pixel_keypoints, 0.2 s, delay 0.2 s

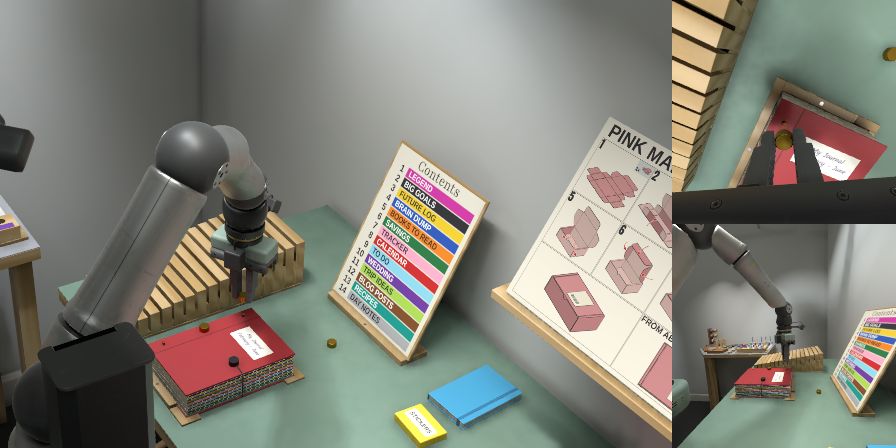R -166 124 1949, -6 84 54, 90 28 -33, 17. Camera 1282, 6 -84 -54

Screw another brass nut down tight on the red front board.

R408521500400601499415607502
